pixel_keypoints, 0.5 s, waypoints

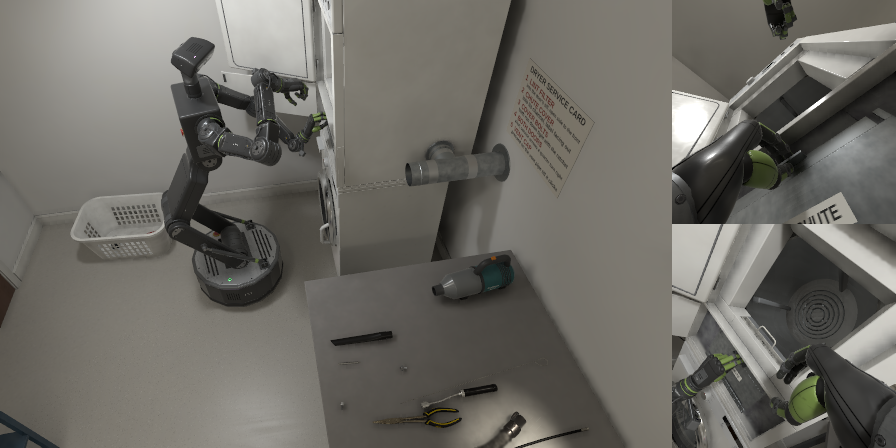R -155 -517 1824, 27 51 81, 75 -64 15, 26, tips 15 26 124, 23 67 125, 7 67 125, -10 40 66, -22 39 59. L -32 -501 2106, 97 -26 -3, 19 64 75, 0, tips 14 -42 124, 23 -56 125, 6 -56 124, -10 -43 56, -22 -41 51. Base. Camera 1492, -2 -68 -73

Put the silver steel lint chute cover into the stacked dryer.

R452280500457320500467308501t500500500r500500500l500500501 L469356505493349504492344504t500488496i499508497m500504498r500501500l500500500 B500500500
